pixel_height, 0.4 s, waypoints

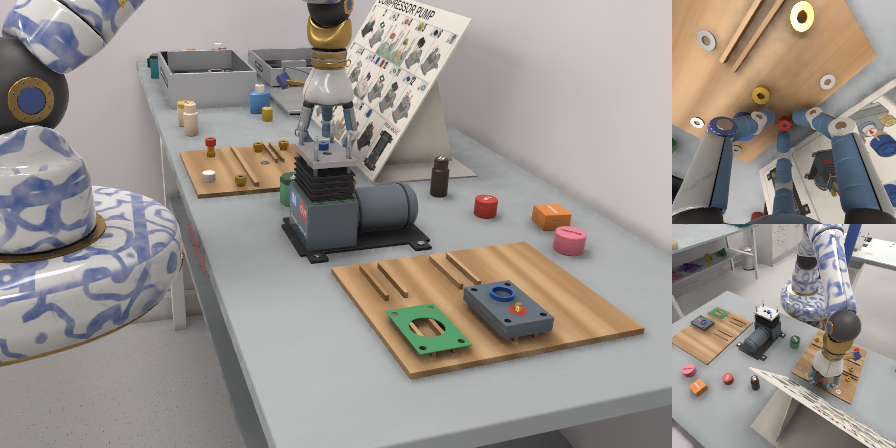R -4 381 1187, 1 100 0, 85 -1 53, 25, tips 0 -21 147, 17 10 146, -18 10 147. Base. Camera 406, 1 40 92, 100 -3 0

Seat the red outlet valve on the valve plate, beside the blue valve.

R326151025500500500490t500505500i496498500m505497500 B500500500
